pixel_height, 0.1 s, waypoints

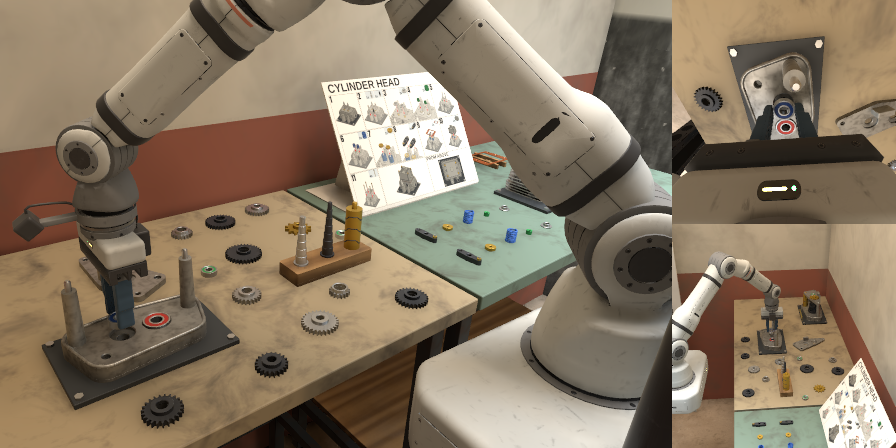R -263 431 619, 0 100 0, -64 0 77, 31. Base. Camera 496, 2 42 91, 100 -6 0

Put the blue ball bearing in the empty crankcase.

R119310065500501500491 B499500500
